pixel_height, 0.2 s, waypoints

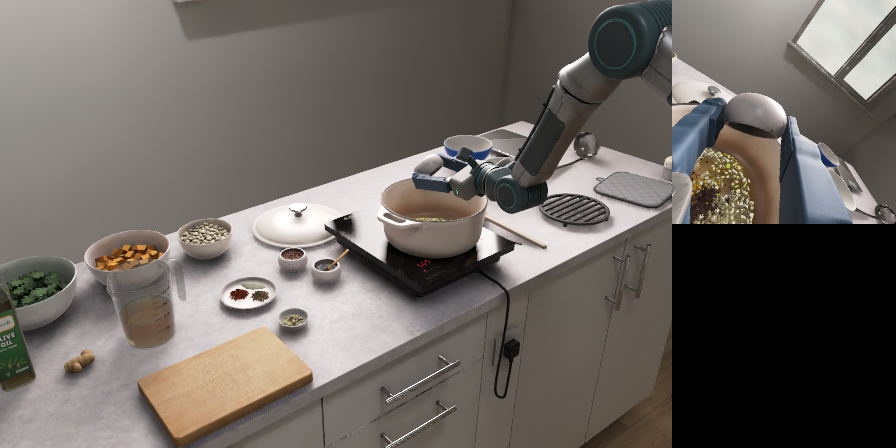R 220 566 1350, -49 9 87, 80 -34 49, 67. Camera 808, -1 47 88, 100 3 0

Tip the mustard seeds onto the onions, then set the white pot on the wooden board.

R441161242500500500490
